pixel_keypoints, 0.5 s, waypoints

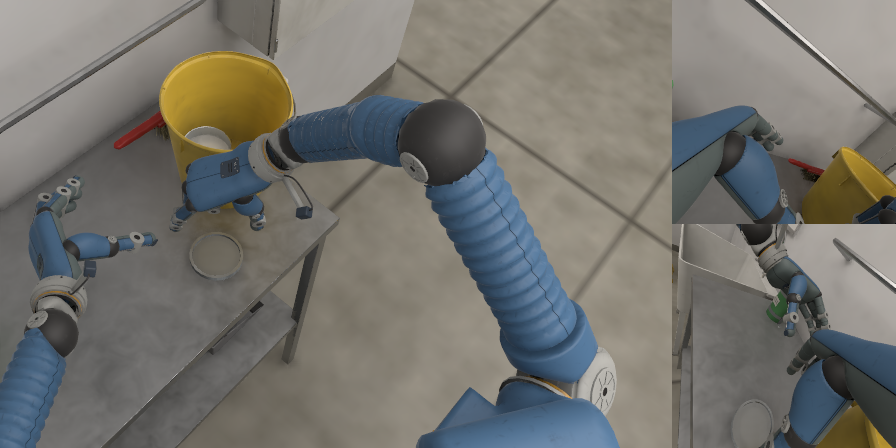R -241 -2 1525, -16 43 89, -98 2 -19, 93, tips 26 -6 198, 26 156 200, 11 70 120, -19 64 106. L -434 -20 1447, 45 -36 82, 81 55 -21, 154, tips 26 18 196, 37 -167 198, 7 -168 200, -22 -169 194. Camera 1480, 15 -53 -83

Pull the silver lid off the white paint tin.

done
